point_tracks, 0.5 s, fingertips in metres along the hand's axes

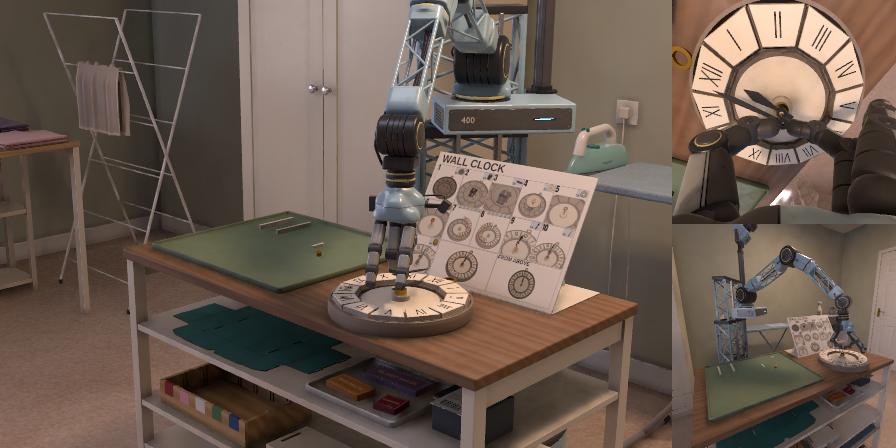R 132 94 2009, 1 98 20, -32 20 -93, 7, tips 0 -17 158, 30 113 167, 0 13 160, -30 110 168. Base. Camera 708, 0 -97 -26
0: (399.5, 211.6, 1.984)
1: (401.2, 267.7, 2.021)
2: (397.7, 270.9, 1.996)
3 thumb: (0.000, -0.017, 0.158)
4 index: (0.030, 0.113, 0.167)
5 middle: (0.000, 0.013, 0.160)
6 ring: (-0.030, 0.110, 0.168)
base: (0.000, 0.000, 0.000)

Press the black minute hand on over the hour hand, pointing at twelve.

0: (396.4, 212.3, 1.989)
1: (401.3, 268.8, 2.020)
2: (398.6, 271.2, 2.002)
3 thumb: (0.000, -0.016, 0.157)
4 index: (0.030, 0.116, 0.164)
5 middle: (0.000, 0.010, 0.158)
